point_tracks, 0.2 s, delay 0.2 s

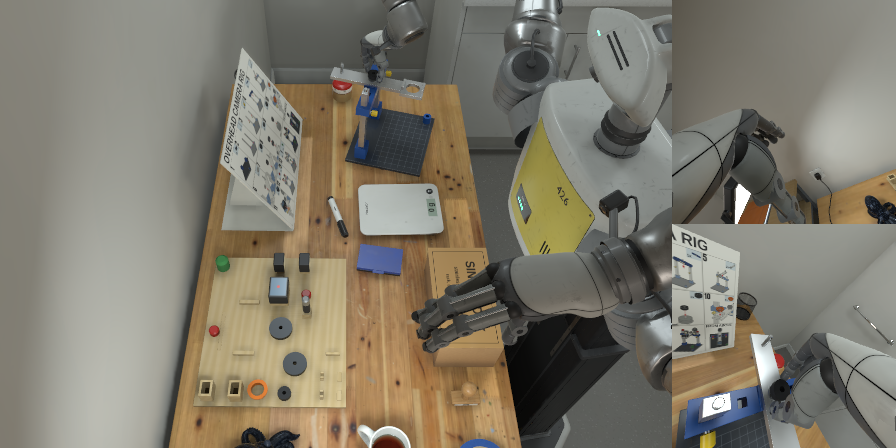R 100 -405 1524, 3 60 80, -53 -67 52, 20, tips 14 25 134, 17 75 136, 7 47 80, -11 44 71. L 147 111 625, -47 61 64, 86 17 48, 104, tips 9 10 133, 25 -112 135, 6 -113 135, -11 -113 131. Base. Camera 1229, 0 -59 -81
0: (373.5, 32.9, 1.428)
1: (376.5, 75.7, 1.514)
2: (368.1, 67.7, 1.534)
3: (0.014, 0.025, 0.134)
4: (0.017, 0.075, 0.136)
5: (0.007, 0.047, 0.080)
6: (-0.011, 0.044, 0.071)
10: (546.7, 263.2, 0.548)
11: (509.1, 328.9, 0.654)
12: (424.5, 319.8, 0.595)
13: (0.009, 0.010, 0.133)
14: (0.025, -0.112, 0.135)
15: (0.006, -0.113, 0.135)
16: (-0.011, -0.113, 0.131)
base: (0.000, 0.000, 0.000)

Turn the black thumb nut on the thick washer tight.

0: (374.5, 32.6, 1.427)
1: (378.6, 74.4, 1.516)
2: (366.8, 68.4, 1.531)
10: (547.1, 262.9, 0.548)
11: (509.4, 328.6, 0.654)
12: (424.9, 319.4, 0.595)
